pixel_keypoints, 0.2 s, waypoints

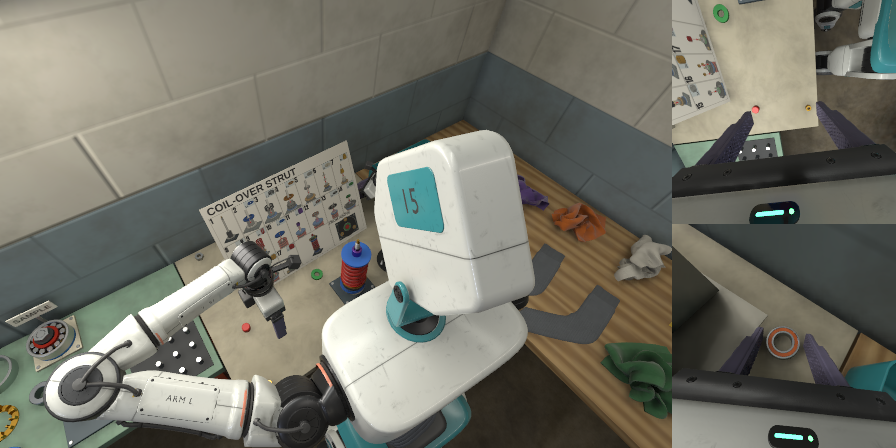R 62 -124 1424, -60 22 77, 45 -71 55, 68. L -167 228 863, -2 61 79, 58 65 -49, 106. Base. Camera 1856, 2 -61 -80

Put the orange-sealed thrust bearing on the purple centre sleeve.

R533441500510462505517447495
